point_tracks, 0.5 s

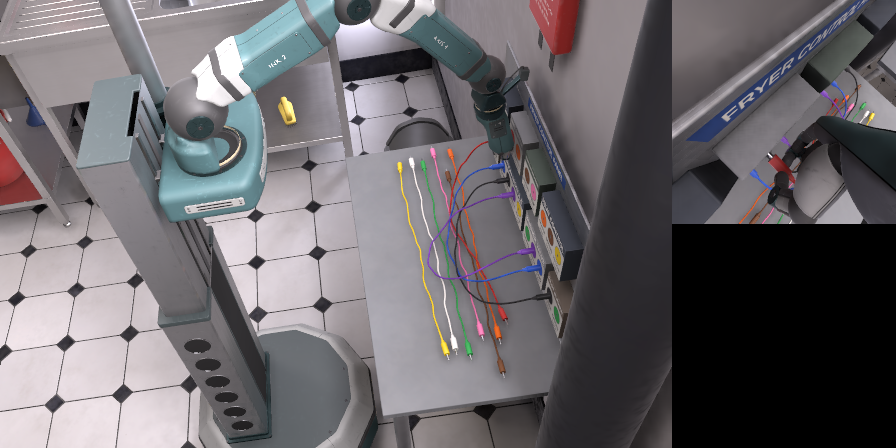R 368 -190 1557, 12 1 99, 26 96 -4, 1, tips 17 35 106, 18 57 107, 7 44 63. Camera 1359, -13 -63 -76
0: (502.8, 132.2, 1.437)
1: (494.8, 135.5, 1.557)
2: (497.3, 144.3, 1.556)
3: (0.017, 0.035, 0.106)
4: (0.018, 0.057, 0.107)
5: (0.007, 0.044, 0.063)

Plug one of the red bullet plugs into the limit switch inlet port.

0: (500.8, 133.4, 1.437)
1: (497.2, 135.1, 1.555)
2: (499.6, 143.5, 1.554)
3: (0.018, 0.042, 0.103)
4: (0.020, 0.051, 0.104)
